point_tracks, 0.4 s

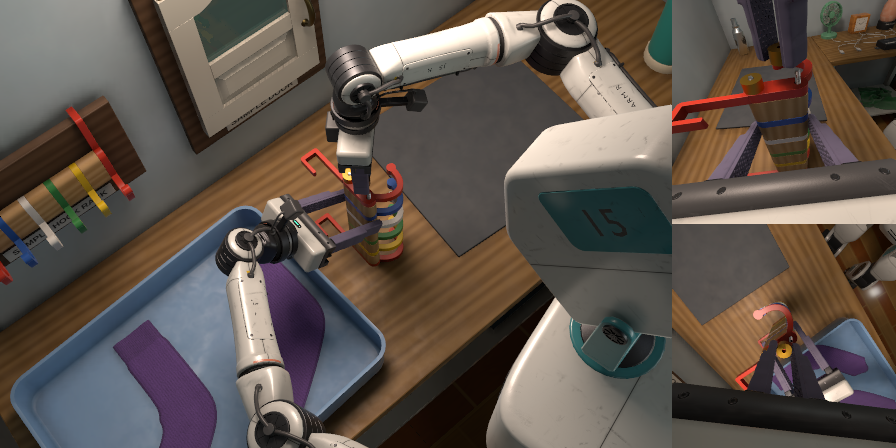R 42 -72 1229, 7 48 88, -10 88 -47, 22. L 40 -22 1331, 72 -26 64, 61 67 -42, 73. Base. Camera 1331, -8 -47 -88
0: (357.5, 134.9, 1.124)
1: (362.3, 166.9, 1.239)
2: (360.1, 189.3, 1.220)
10: (306.2, 228.2, 1.253)
11: (374.9, 228.1, 1.311)
12: (341.3, 192.6, 1.350)
base: (0.000, 0.000, 0.000)

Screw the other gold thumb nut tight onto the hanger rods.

0: (363.2, 145.5, 1.127)
1: (367.2, 182.1, 1.237)
2: (366.2, 192.8, 1.228)
10: (306.5, 228.2, 1.254)
11: (373.1, 226.3, 1.314)
12: (343.1, 194.5, 1.349)
